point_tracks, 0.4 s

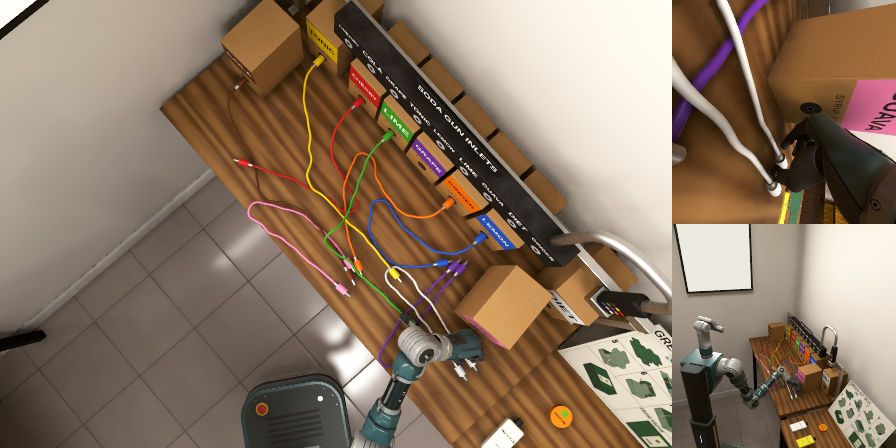R 344 343 1304, 38 65 65, 83 -55 6, 16, tips 14 25 124, 15 69 125, 6 43 74, -10 40 66, -21 39 60. Base. Camera 1338, 1 -9 -100
0: (457.2, 331.7, 1.226)
1: (461.9, 359.2, 1.303)
2: (473.2, 351.4, 1.305)
3: (0.014, 0.025, 0.124)
4: (0.015, 0.069, 0.125)
5: (0.006, 0.043, 0.074)
6: (-0.010, 0.040, 0.066)
7: (-0.021, 0.039, 0.060)
base: (0.000, 0.000, 0.000)

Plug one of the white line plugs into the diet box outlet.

0: (460.3, 337.5, 1.227)
1: (467.2, 363.1, 1.305)
2: (473.5, 358.7, 1.306)
3: (0.017, 0.045, 0.119)
4: (0.018, 0.049, 0.120)
5: (0.006, 0.043, 0.071)
6: (-0.010, 0.040, 0.063)
7: (-0.020, 0.039, 0.057)
